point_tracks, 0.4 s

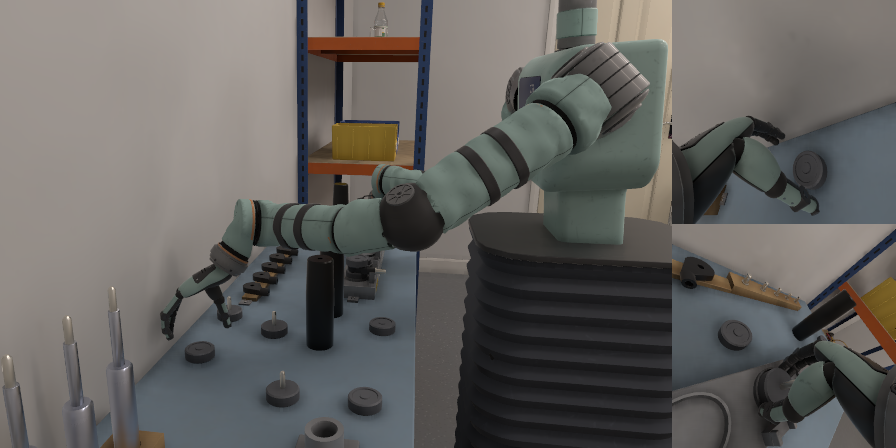R 84 39 1453, -1 97 25, -37 -24 90, 47, tips 13 9 104, 18 68 105, 3 69 105. L -232 173 891, -1 97 26, 93 -8 36, 81, tips 13 8 104, 18 -86 105, 4 -87 105. Base. Camera 451, 1 -97 -25
0: (366.4, 194.4, 1.423)
1: (370.7, 240.5, 1.423)
2: (360.5, 234.2, 1.483)
3: (0.013, 0.009, 0.104)
4: (0.018, 0.068, 0.105)
5: (0.003, 0.069, 0.105)
10: (193.4, 258.3, 0.860)
11: (227.5, 321.3, 0.909)
12: (166.4, 330.5, 0.873)
13: (0.013, 0.008, 0.104)
14: (0.018, -0.086, 0.105)
15: (0.004, -0.087, 0.105)
base: (0.000, 0.000, 0.000)

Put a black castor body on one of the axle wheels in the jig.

0: (363.9, 186.4, 1.412)
1: (370.5, 233.9, 1.403)
2: (356.0, 226.0, 1.481)
3: (0.013, -0.003, 0.104)
4: (0.018, 0.080, 0.105)
5: (0.003, 0.081, 0.105)
10: (193.4, 258.2, 0.861)
11: (227.4, 321.3, 0.909)
12: (166.3, 330.5, 0.874)
